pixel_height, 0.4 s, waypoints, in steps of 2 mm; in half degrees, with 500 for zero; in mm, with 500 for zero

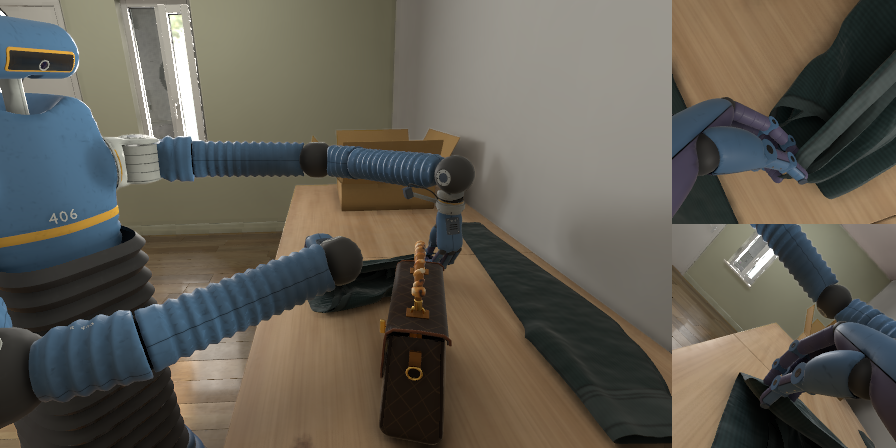R -60 399 790, -13 83 54, -19 -56 81, 3, tips 15 33 144, 23 51 142, 6 51 142, -10 49 139. L 235 396 879, -15 75 65, -17 -67 72, 3, tips 15 -33 144, 23 -51 142, 6 -51 142, -11 -46 137. Camera 1267, -1 33 94, 100 2 0

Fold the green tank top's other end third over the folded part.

R316287425506500502497t501513499i499493497m500496498r500498499 L434265428509500502497t501489499i500505497m500503499r500500501
